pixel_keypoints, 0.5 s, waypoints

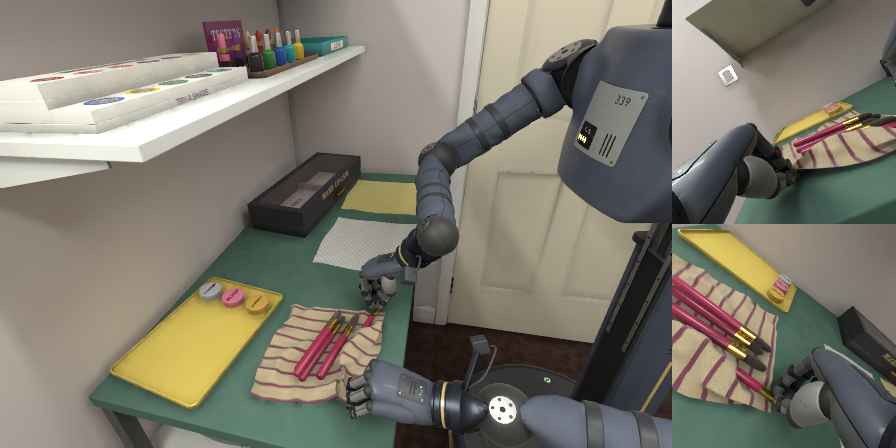R 88 171 772, 3 86 51, -88 -22 42, 0, tips 16 42 122, 21 53 125, 4 54 124, -13 49 121, -28 51 110. L 38 274 589, -52 51 69, 79 59 16, 0, tips 14 -41 125, 21 -46 124, 4 -48 126, -13 -47 122, -27 -49 109. Base. Camera 1021, -6 -86 -50

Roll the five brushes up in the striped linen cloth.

R545544529548612527539608527t500502500i499498499m500499500r500501500l500500500 L568722501527751500517742500t504474489i498512494m501508496r500500500l500500500 B500500500
